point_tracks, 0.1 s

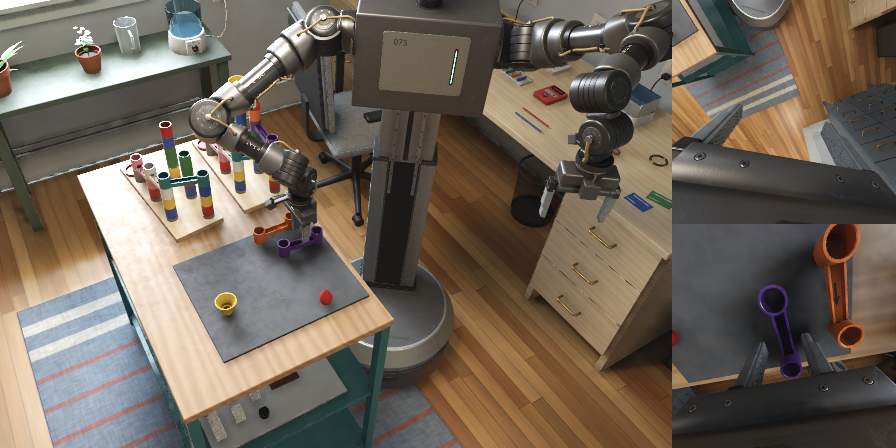R -102 23 1793, -3 71 71, -51 -62 60, 48. L 499 -23 1302, -3 71 70, 99 10 -6, 110. Base. Camera 1368, 3 -70 -71
0: (299.2, 200.7, 1.708)
1: (305.3, 238.3, 1.772)
2: (294.3, 223.7, 1.813)
10: (589.6, 168.1, 1.218)
11: (602.8, 215.1, 1.298)
12: (540.3, 209.0, 1.306)
base: (0.000, 0.000, 0.000)

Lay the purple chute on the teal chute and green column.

0: (298.6, 203.8, 1.714)
1: (304.7, 241.2, 1.779)
2: (293.6, 226.5, 1.819)
10: (589.4, 168.0, 1.217)
11: (602.7, 215.0, 1.298)
12: (540.1, 209.0, 1.306)
